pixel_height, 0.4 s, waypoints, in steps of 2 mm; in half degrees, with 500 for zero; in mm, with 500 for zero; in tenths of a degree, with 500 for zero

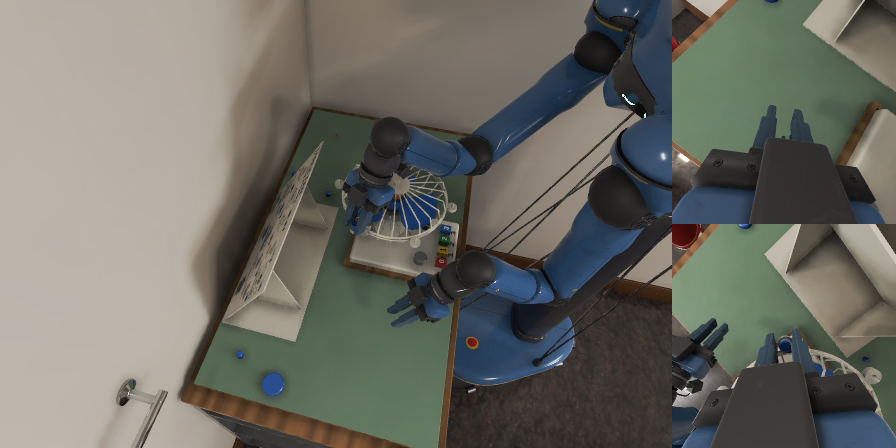R 42 753 517, -27 93 -26, -71 0 70, 23. L 141 900 361, -63 77 -14, -21 0 98, 23. Base. Camera 1806, 0 82 57, 100 0 0

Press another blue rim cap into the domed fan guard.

R354220533500500500507 L396315453
